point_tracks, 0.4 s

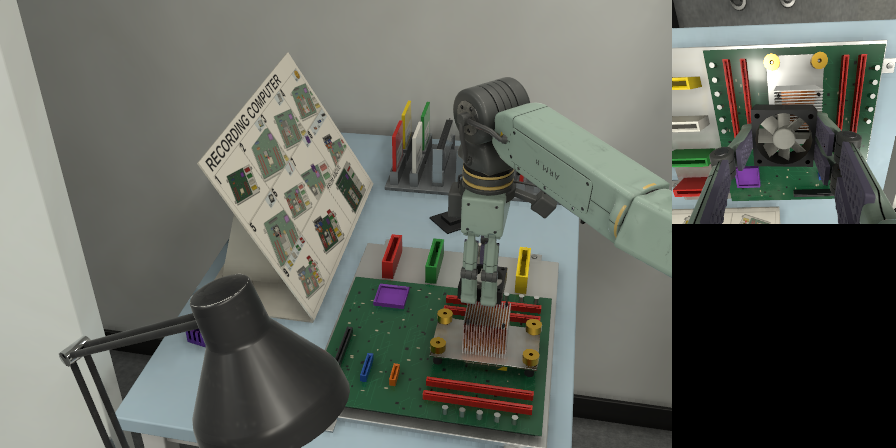R 197 72 1117, 5 84 54, -29 53 -80, 57. Base. Camera 809, -5 -84 -54
0: (485.9, 200.2, 1.052)
1: (486.1, 260.3, 1.147)
2: (477.5, 293.6, 1.086)
base: (0.000, 0.000, 0.000)

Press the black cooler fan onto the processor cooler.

0: (491.9, 215.1, 1.042)
1: (490.4, 277.1, 1.132)
2: (484.9, 306.5, 1.080)
